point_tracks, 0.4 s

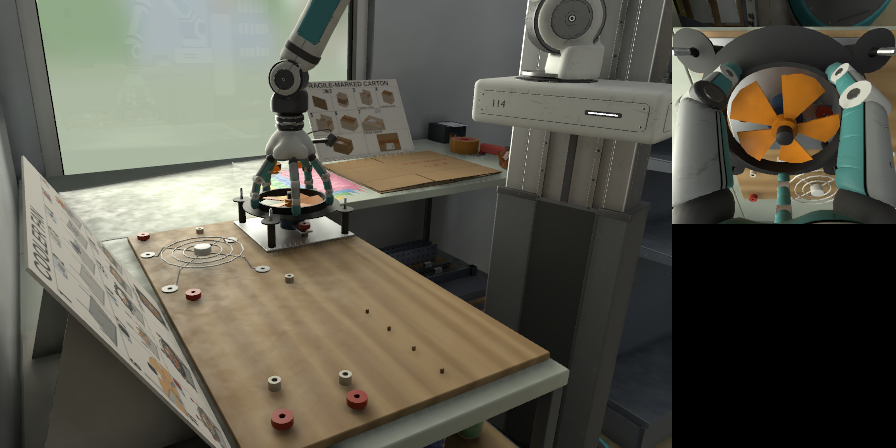R -97 -58 1163, -1 94 33, -42 30 -86, 150, tips 0 -83 148, 79 -26 147, 49 67 147, -49 67 147, -78 -26 147. Base. Camera 1243, 1 -94 -33
0: (289.3, 141.6, 1.123)
1: (308.3, 187.0, 1.236)
2: (269.9, 206.8, 1.090)
3: (0.000, -0.083, 0.148)
4: (0.079, -0.026, 0.147)
5: (0.049, 0.067, 0.147)
6: (-0.049, 0.067, 0.147)
7: (-0.078, -0.026, 0.147)
base: (0.000, 0.000, 0.000)

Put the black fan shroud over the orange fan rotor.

0: (289.4, 141.7, 1.123)
1: (309.2, 186.7, 1.239)
2: (269.0, 207.4, 1.086)
3: (0.000, -0.089, 0.148)
4: (0.083, -0.028, 0.148)
5: (0.052, 0.071, 0.148)
6: (-0.053, 0.071, 0.148)
7: (-0.084, -0.028, 0.148)
